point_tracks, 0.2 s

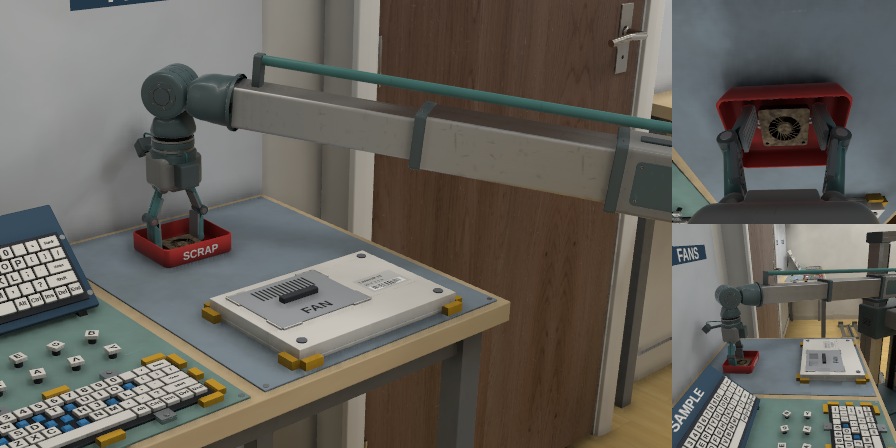R -244 18 1709, -2 93 36, 78 -21 59, 61. Base. Camera 653, 2 -93 -36
0: (172.6, 159.9, 1.666)
1: (151.9, 240.6, 1.685)
2: (197.5, 229.1, 1.734)
base: (0.000, 0.000, 0.000)

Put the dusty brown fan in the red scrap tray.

0: (172.5, 155.1, 1.664)
1: (151.7, 236.0, 1.683)
2: (197.4, 224.6, 1.731)
